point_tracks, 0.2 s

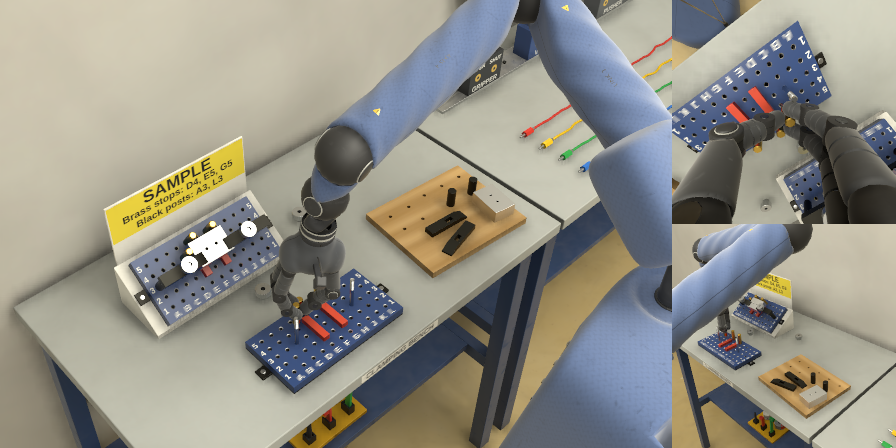R -61 144 1586, -17 71 68, -98 -5 -20, 0, tips 0 -10 176, 15 7 177, -15 11 178. Base. Camera 2155, 1 -72 -70
0: (311.2, 257.4, 1.505)
1: (306.2, 304.1, 1.588)
2: (295.1, 303.7, 1.584)
3: (0.000, -0.010, 0.176)
4: (0.015, 0.007, 0.177)
5: (-0.015, 0.011, 0.178)
base: (0.000, 0.000, 0.000)

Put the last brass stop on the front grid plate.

0: (311.4, 259.3, 1.506)
1: (306.7, 304.8, 1.591)
2: (295.6, 304.5, 1.587)
3: (0.000, -0.005, 0.174)
4: (0.015, 0.005, 0.176)
5: (-0.015, 0.007, 0.176)
